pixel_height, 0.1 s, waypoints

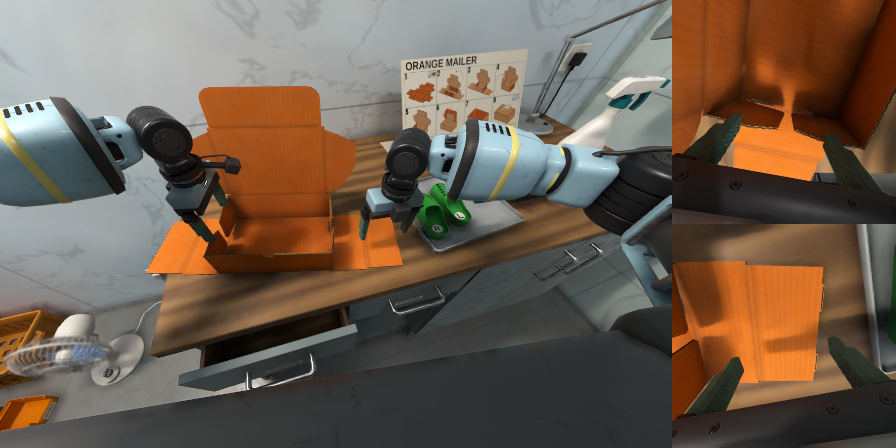R 117 431 341, -5 100 -4, 97 6 25, 100. L -278 389 344, 1 100 3, 3 3 -100, 96. Base. Head -8 50. Camera 483, 0 77 64, 100 0 0

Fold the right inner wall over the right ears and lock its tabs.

R381236015500513501500 L217220083498500500501 B500500500 E501500
